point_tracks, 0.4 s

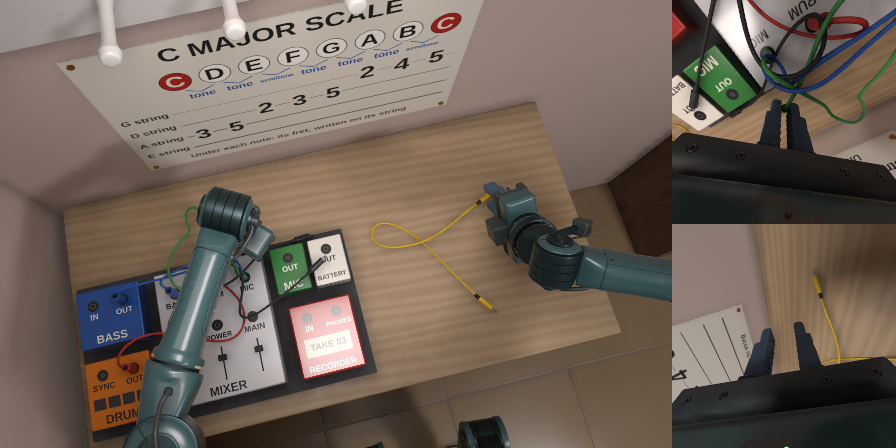R 265 -45 952, -16 -46 87, 29 82 49, 26. L -159 27 958, -7 20 98, -86 -52 5, 9. Base. Camera 1039, -1 -27 -96
0: (524.6, 230.0, 0.847)
1: (490.4, 184.7, 0.941)
2: (494.7, 207.7, 0.963)
10: (233.3, 225.1, 0.840)
11: (233.9, 234.4, 0.958)
12: (248.3, 243.2, 0.957)
base: (0.000, 0.000, 0.000)

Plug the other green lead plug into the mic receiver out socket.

0: (524.7, 230.0, 0.847)
1: (490.5, 184.7, 0.941)
2: (494.8, 207.7, 0.963)
10: (237.2, 226.1, 0.836)
11: (238.3, 235.4, 0.954)
12: (247.9, 242.4, 0.953)
